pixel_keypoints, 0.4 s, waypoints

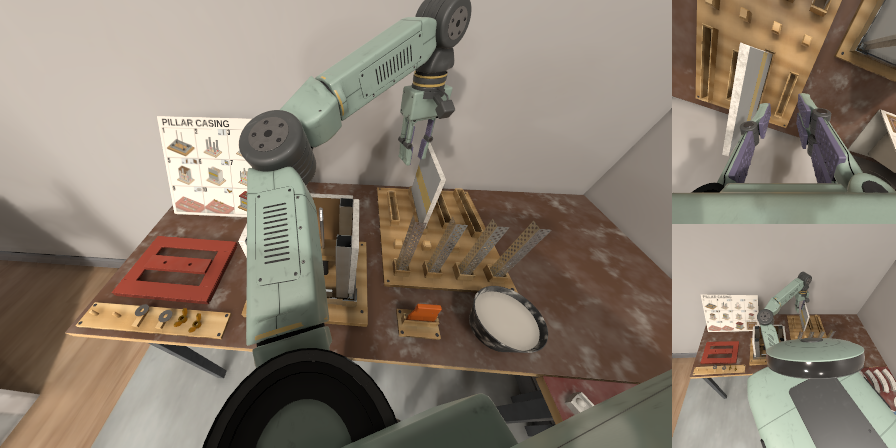R 196 -178 569, 6 70 72, -96 22 -14, 34. Base. Head -17 47. Camera 529, 0 -68 -73

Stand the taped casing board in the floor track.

R618312554611386539591385558 B500500500
